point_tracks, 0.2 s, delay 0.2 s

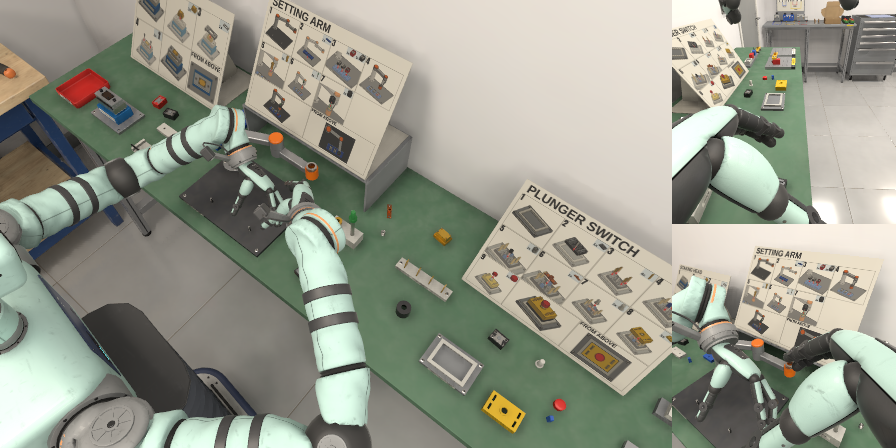R -109 -36 900, -63 14 77, 42 -77 48, 81, tips 13 -10 103, 18 89 104, 3 90 105. L -171 -15 1028, -18 95 27, -96 -23 14, 81, tips 13 10 103, 18 -89 104, 3 -90 105. Base. Camera 1089, 0 -53 -85
0: (315.0, 191.7, 0.808)
1: (263.8, 224.6, 0.876)
2: (289.5, 184.3, 0.924)
3: (0.013, -0.010, 0.103)
4: (0.018, 0.089, 0.104)
5: (0.003, 0.090, 0.105)
10: (262.9, 161.0, 0.996)
11: (233.0, 210.8, 1.035)
12: (277.2, 221.3, 1.020)
13: (0.013, 0.010, 0.103)
14: (0.018, -0.089, 0.104)
15: (0.003, -0.090, 0.105)
base: (0.000, 0.000, 0.000)

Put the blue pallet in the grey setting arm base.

0: (314.4, 191.0, 0.808)
1: (263.3, 224.0, 0.876)
2: (289.0, 183.8, 0.925)
10: (262.5, 160.6, 0.996)
11: (232.7, 210.5, 1.035)
12: (276.9, 220.9, 1.021)
15: (0.003, -0.089, 0.105)
base: (0.036, 0.107, 0.026)
